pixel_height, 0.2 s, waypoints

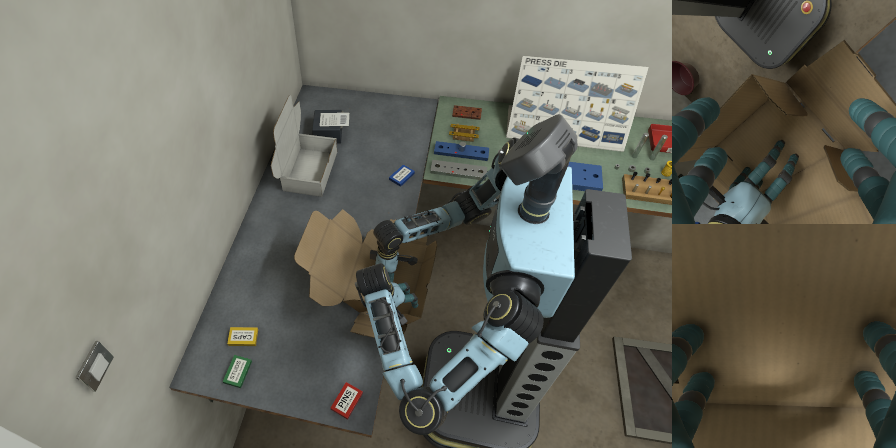R 73 1447 890, -1 100 0, -24 0 -97, 99, tips 18 -58 131, 19 57 131, -19 57 131, -19 -57 131. L 85 1271 676, 28 95 15, -84 32 -44, 79, tips 19 48 131, 19 -48 131, -19 -47 131, -19 48 131. Base. Camera 1462, -5 79 61, 100 6 0

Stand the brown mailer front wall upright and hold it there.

R386276006500500500499t501500500i500499500m500500500r500501500 L398306177500513506504t500503500i500497500m500497500r500503500 B500500500
